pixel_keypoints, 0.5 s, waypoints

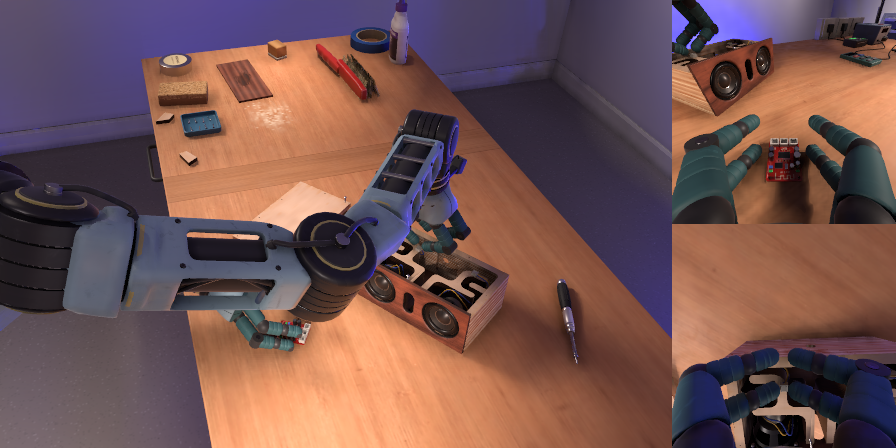R 148 31 1085, 8 69 72, 76 43 -49, 7, tips 19 -12 110, 19 11 109, -19 12 109, -19 -12 109. L -59 144 999, 89 45 6, -26 61 -74, 50, tips 19 33 131, 19 -33 131, -19 -33 131, -19 33 131. Camera 779, 2 -77 -64

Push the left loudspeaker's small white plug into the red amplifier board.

R591447500585522499594531502t500507498i500493498m500493498r500506498 L388589500455657512463629488t500485498i500519498m500518497r500481497
